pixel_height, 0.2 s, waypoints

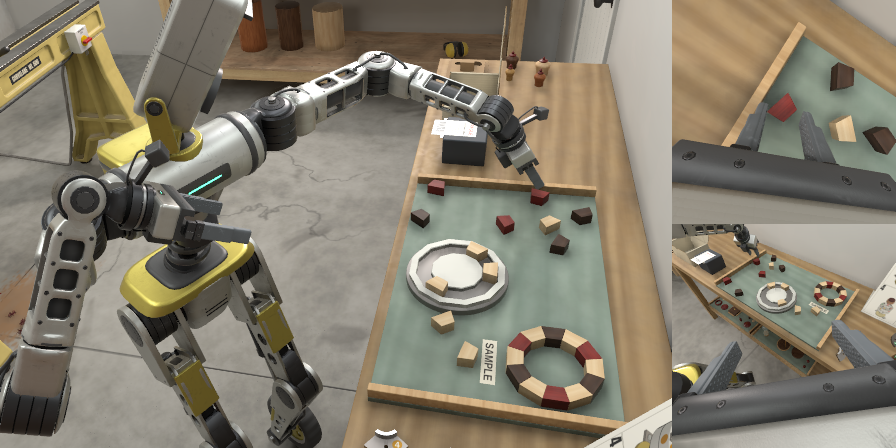R -202 562 718, 78 52 34, 50 -19 -84, 110. L 397 842 1174, 52 85 5, 10 0 -99, 40. Base. Camera 925, -4 63 78, 100 7 0

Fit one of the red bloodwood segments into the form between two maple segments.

R226220363 L533180073500537497500 B500500500
